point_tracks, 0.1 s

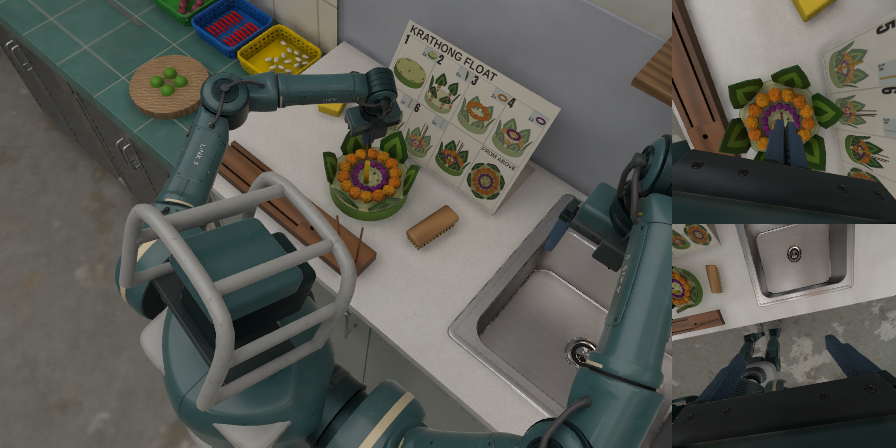R 329 57 724, 0 51 86, 75 57 -34, 110. L 73 -197 1312, -6 34 94, 94 -29 17, 4. Base. Camera 2109, 0 -51 -86
0: (637.5, 218.9, 0.621)
1: (549.7, 238.2, 0.746)
2: (642.5, 299.1, 0.702)
10: (373.3, 109.9, 1.199)
11: (371.5, 135.9, 1.314)
12: (361.8, 138.6, 1.310)
base: (0.000, 0.000, 0.000)

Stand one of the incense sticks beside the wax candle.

10: (373.1, 111.5, 1.203)
11: (370.6, 137.5, 1.318)
12: (362.5, 139.8, 1.314)
